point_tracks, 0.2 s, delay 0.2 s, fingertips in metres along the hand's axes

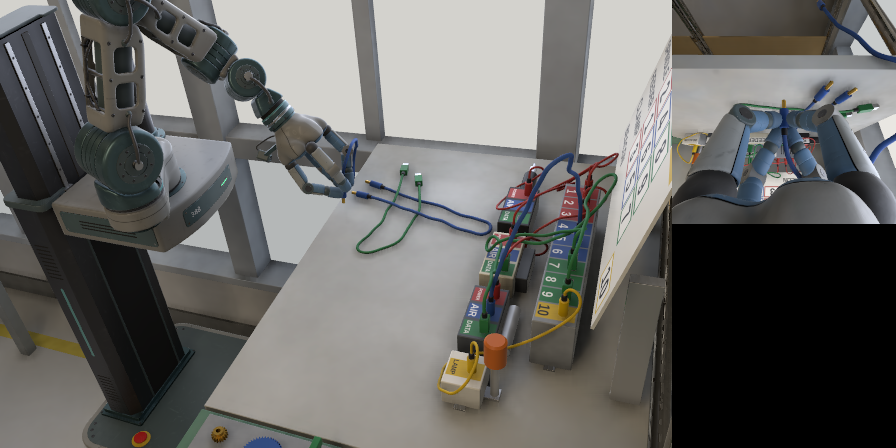R 13 -75 1292, 68 70 22, 71 -70 4, 7, tips 0 -16 157, 17 0 157, 0 10 156, -9 0 156. Base. Camera 1634, -12 -80 -59
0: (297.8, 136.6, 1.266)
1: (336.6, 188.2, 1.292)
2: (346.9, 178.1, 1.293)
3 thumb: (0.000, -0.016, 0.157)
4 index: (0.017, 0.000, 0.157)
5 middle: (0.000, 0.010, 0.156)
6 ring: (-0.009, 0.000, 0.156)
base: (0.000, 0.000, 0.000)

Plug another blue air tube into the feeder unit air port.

0: (297.8, 136.5, 1.266)
1: (337.9, 186.8, 1.292)
2: (345.5, 179.4, 1.293)
3 thumb: (0.000, 0.003, 0.145)
4 index: (-0.013, 0.000, 0.138)
5 middle: (0.000, -0.015, 0.138)
6 ring: (0.017, 0.000, 0.138)
